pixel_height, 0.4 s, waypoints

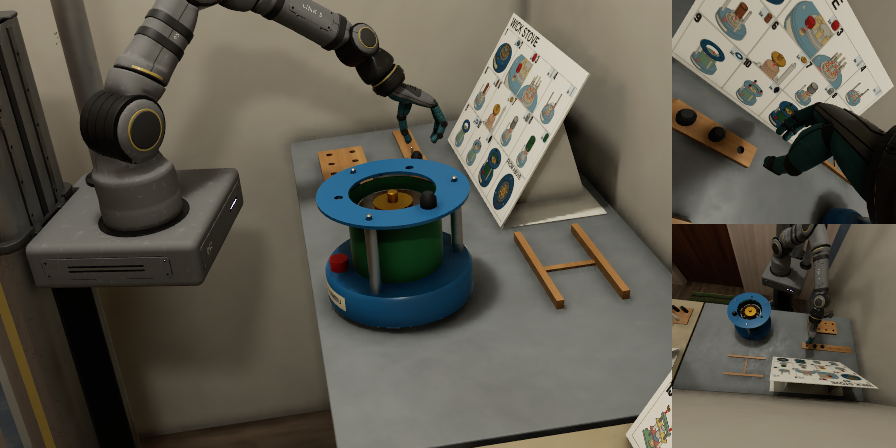R 97 618 1507, -1 100 -1, 100 1 -7, 35, tips 13 16 104, 20 63 105, 6 63 105. Base. Camera 734, -5 46 89, 99 10 0

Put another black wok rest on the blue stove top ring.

R420140078501488499501t500500500i500500500m499501500 B500500500
